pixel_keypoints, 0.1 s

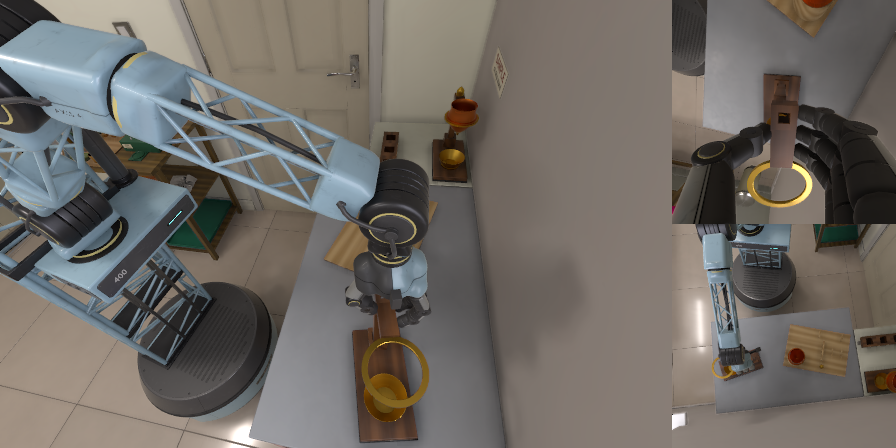R 96 155 584, 9 65 76, 100 -9 -4, 28, tips 0 -27 175, 30 24 177, 0 24 178, -30 24 178. Base. Camera 846, -9 -64 -76

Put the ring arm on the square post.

R550571507539621505556619506t500523491i500488496m500488496r500490497 B500500500
